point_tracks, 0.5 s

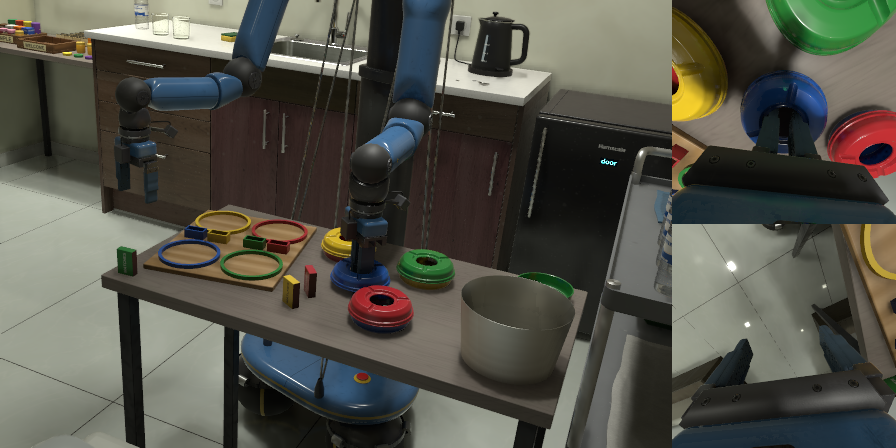R -457 -76 1624, -7 92 39, 76 30 -58, 94. L 50 93 1400, -7 92 38, 40 38 -83, 18. Base. Camera 653, 7 -92 -38
0: (134.2, 139.7, 1.577)
1: (122.0, 183.4, 1.657)
2: (151.4, 196.9, 1.590)
10: (365.2, 213.7, 1.354)
11: (364.2, 273.8, 1.385)
12: (356.0, 265.6, 1.416)
base: (0.000, 0.000, 0.000)

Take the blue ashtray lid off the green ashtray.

0: (134.1, 139.7, 1.578)
1: (121.9, 183.4, 1.657)
2: (151.3, 196.9, 1.591)
10: (365.1, 218.6, 1.357)
11: (364.6, 278.9, 1.386)
12: (355.6, 269.8, 1.420)
